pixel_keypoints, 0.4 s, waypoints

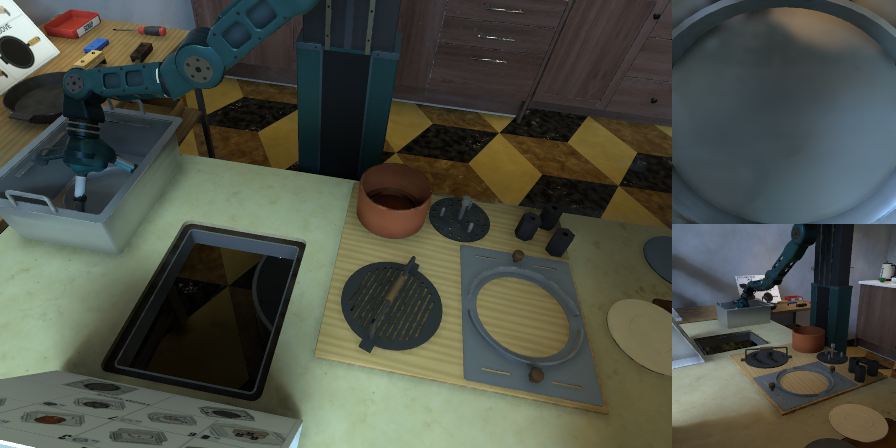R -531 -71 972, -5 68 73, 17 -72 68, 148, tips 0 -96 146, 84 48 145, -81 47 147. Base. Camera 1465, 5 -68 -73

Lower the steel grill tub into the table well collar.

R253389494252489494291417494t500534509i456474510m542476509 B500500500
